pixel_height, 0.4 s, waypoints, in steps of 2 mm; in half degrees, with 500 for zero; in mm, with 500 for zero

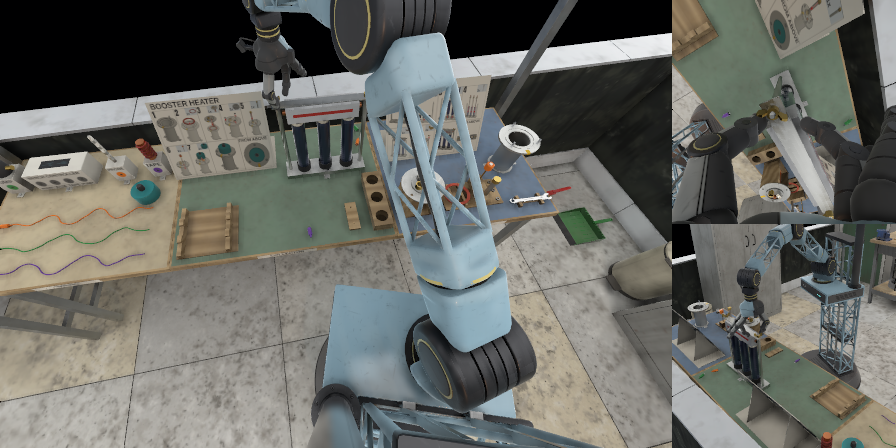R -176 577 771, -1 100 0, 32 1 95, 43, tips 0 -35 177, 30 125 157, 0 32 178, -30 122 160. Camera 1688, 0 88 47, 100 0 0

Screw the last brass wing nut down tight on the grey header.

R275094555500506500502t500497500i500500500m500500500r500503497
